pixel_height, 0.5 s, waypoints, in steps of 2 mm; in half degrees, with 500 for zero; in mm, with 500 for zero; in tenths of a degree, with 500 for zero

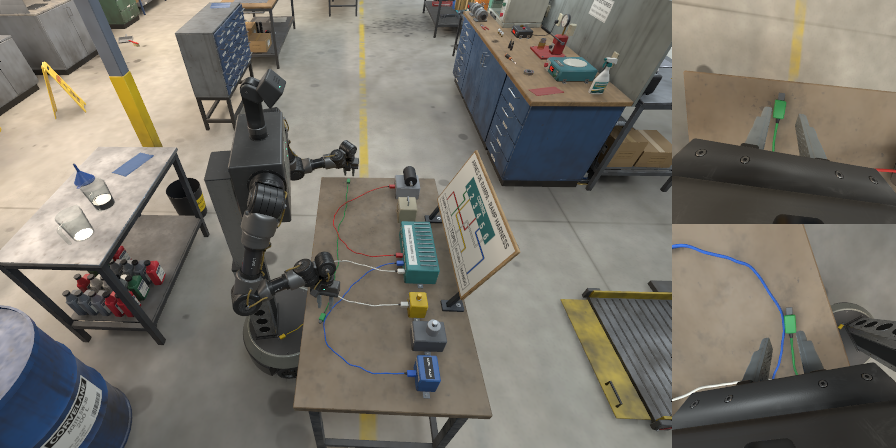R -68 1229 758, -3 97 -25, -97 2 22, 35. L 52 1235 1636, 5 97 26, 98 0 -17, 35. Base. Camera 2163, -1 71 70, 100 2 0

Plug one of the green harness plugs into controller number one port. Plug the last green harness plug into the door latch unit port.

R321309459500510503500 L347174458500493500500 B500500500
